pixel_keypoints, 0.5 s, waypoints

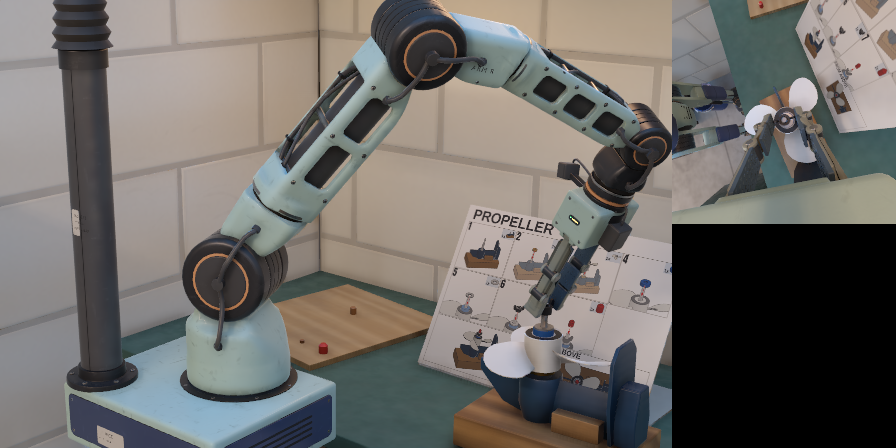R 304 105 1536, -31 78 55, 74 -17 65, 37. Base. Camera 744, 0 -96 -26

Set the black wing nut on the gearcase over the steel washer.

R745524502699626503720615501 B500500500
